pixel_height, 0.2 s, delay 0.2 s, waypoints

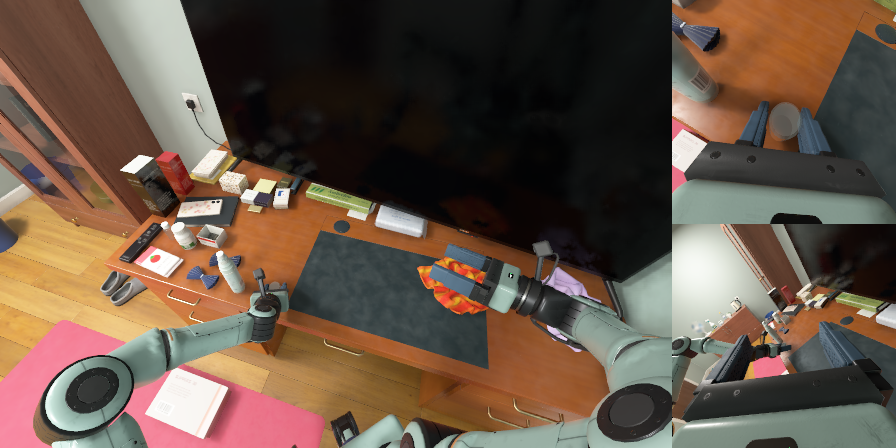R 216 464 298, -81 12 58, 58 39 72, 94. L -183 770 396, -6 68 73, 100 1 8, 42. Camera 804, 0 76 65, 100 0 0

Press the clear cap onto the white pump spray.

R445260340 L269274116499501499496
